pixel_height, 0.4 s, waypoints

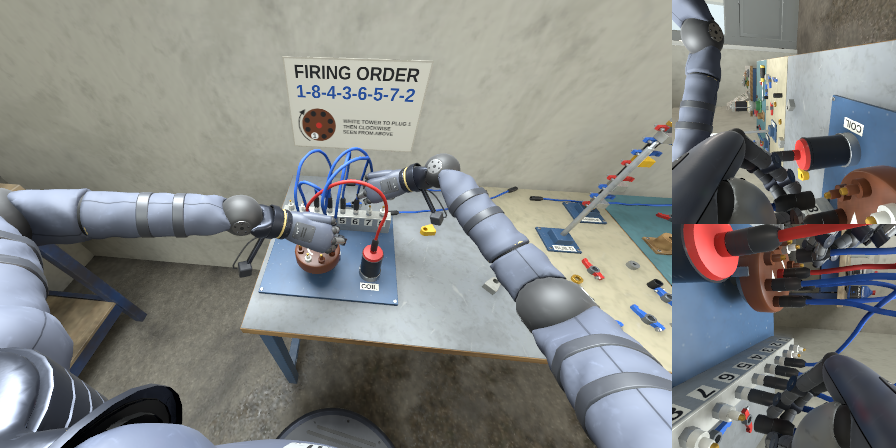R 97 484 547, -17 71 69, -95 6 -29, 9, tips 14 31 125, 24 55 126, 7 56 126, -10 43 55, -22 42 50. L -11 472 382, 36 70 62, -88 4 47, 10, tips 14 -31 125, 24 -55 126, 6 -56 125, -10 -43 56, -22 -42 50. Base. Camera 638, 0 74 67, 100 0 0

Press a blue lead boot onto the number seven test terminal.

R370196151500500500491t503521493i497489496m499490495r500500500l500500500 L330238163500500500490t502481494i498511496m500507496r500500500l501501501 B500500500
